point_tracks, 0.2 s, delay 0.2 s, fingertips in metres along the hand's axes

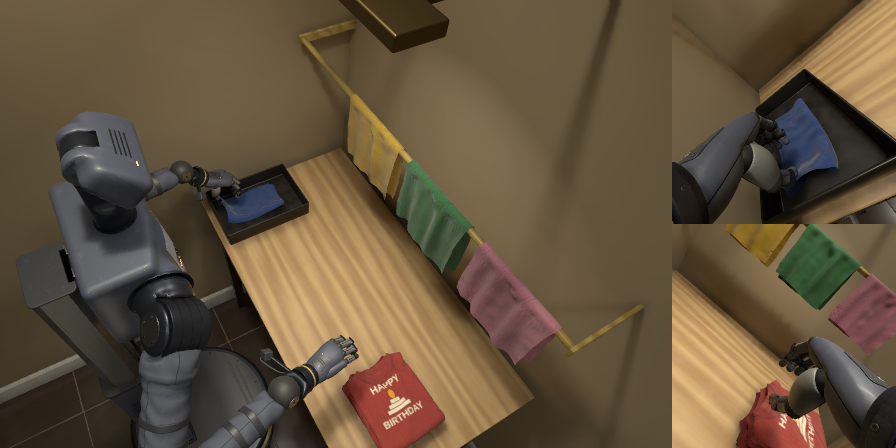R 4 339 1297, 33 25 91, 65 -76 -3, 44, tips 15 17 124, 21 76 125, 4 76 125, -13 76 122, -28 79 110. L -374 -93 1738, 7 54 84, -87 44 -21, 36, tips 14 -21 124, 21 -72 125, 4 -72 125, -12 -73 122, -28 -75 109. Base. Camera 2248, 4 -59 -81
0: (320.4, 352.5, 1.188)
1: (328.7, 362.0, 1.298)
2: (344.6, 343.7, 1.296)
3 thumb: (0.015, 0.017, 0.124)
4 index: (0.021, 0.076, 0.125)
5 middle: (0.004, 0.076, 0.125)
6 ring: (-0.013, 0.076, 0.122)
7 little: (-0.028, 0.079, 0.110)
10: (219.2, 175.1, 1.637)
11: (220.9, 199.9, 1.732)
12: (235.6, 193.0, 1.744)
13 thumb: (0.014, -0.021, 0.124)
14 index: (0.021, -0.072, 0.125)
15 middle: (0.004, -0.072, 0.125)
16 ring: (-0.012, -0.073, 0.122)
17 little: (-0.028, -0.075, 0.109)
base: (0.000, 0.000, 0.000)

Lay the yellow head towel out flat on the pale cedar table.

0: (320.4, 352.4, 1.188)
1: (328.7, 362.0, 1.298)
2: (344.7, 343.6, 1.296)
4 index: (0.021, 0.075, 0.125)
10: (219.4, 171.0, 1.621)
11: (220.8, 196.5, 1.715)
12: (236.2, 189.3, 1.727)
13 thumb: (0.015, -0.021, 0.124)
14 index: (0.021, -0.074, 0.125)
15 middle: (0.004, -0.073, 0.125)
16 ring: (-0.012, -0.074, 0.122)
17 little: (-0.028, -0.076, 0.109)
